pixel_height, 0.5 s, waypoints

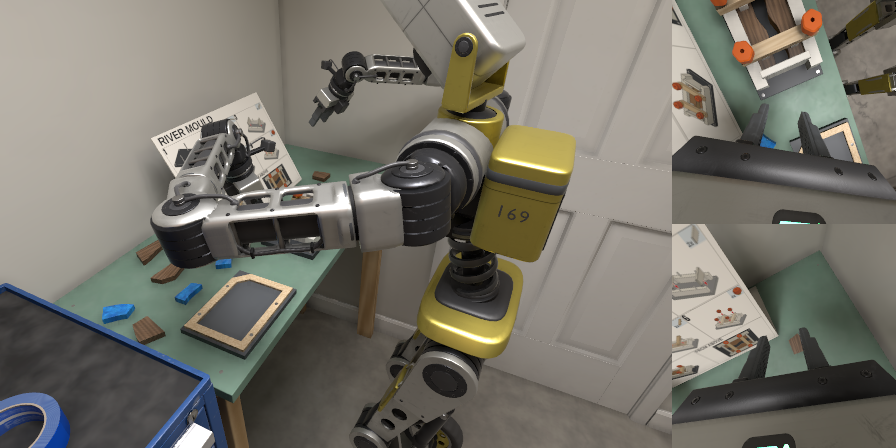R -42 409 1182, -46 81 37, 62 0 78, 42. L -158 490 777, 27 94 20, 51 4 -86, 42. Base. Camera 614, 1 55 83, 100 -2 0

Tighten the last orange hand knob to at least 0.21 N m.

R318119205 L245224133518400484500 B500500500
